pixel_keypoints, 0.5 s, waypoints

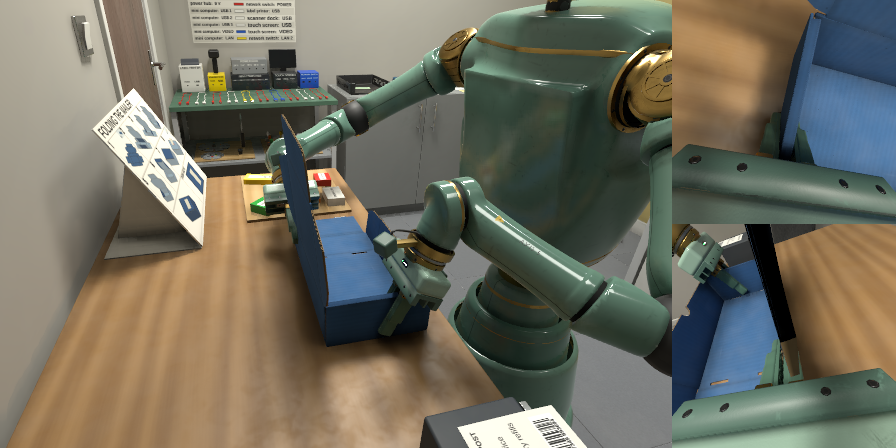R -74 24 809, 21 82 -53, -97 12 -19, 3. L 76 153 638, -42 85 33, -25 -45 85, 11. Base. Camera 1258, 1 -88 -47

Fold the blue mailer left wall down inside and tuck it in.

R453448500466518501458520503 L584557507544642504550659510
